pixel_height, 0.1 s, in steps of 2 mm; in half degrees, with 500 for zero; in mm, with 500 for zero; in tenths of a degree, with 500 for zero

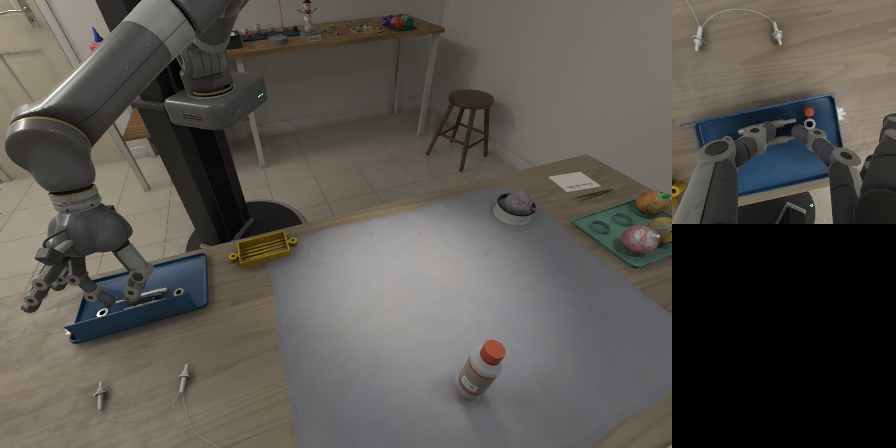R -415 466 323, 0 95 -30, -100 -2 -7, 20, tips 0 -23 176, 30 124 157, 0 20 178, -30 123 158. Base. Camera 1273, -2 68 73, 100 3 0

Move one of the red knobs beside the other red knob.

R106300403499502499501t500500500i500500500m500500500r500502498 B500500500
